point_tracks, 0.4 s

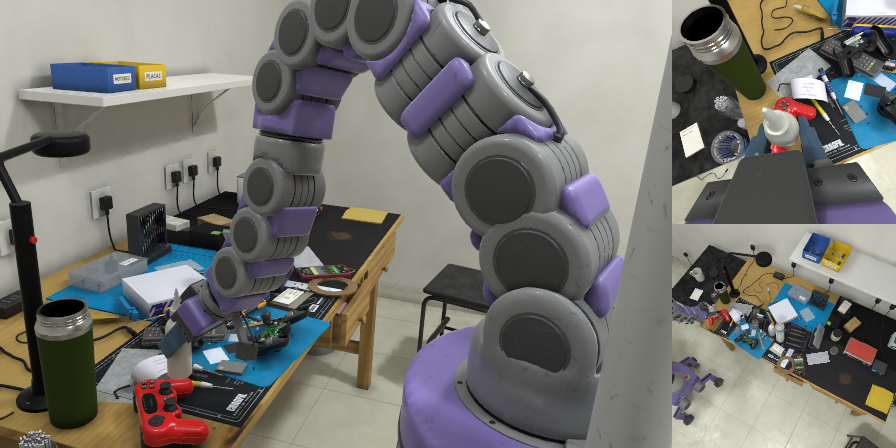R -250 187 930, -60 58 55, 52 -23 82, 40. Base. Camera 633, 5 -95 -31
0: (215.7, 302.3, 0.864)
1: (164.5, 347.8, 0.905)
2: (192.4, 332.8, 0.954)
base: (0.000, 0.000, 0.000)

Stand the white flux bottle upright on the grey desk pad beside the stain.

0: (221.1, 300.1, 0.866)
1: (171.2, 344.7, 0.909)
2: (196.9, 331.1, 0.955)
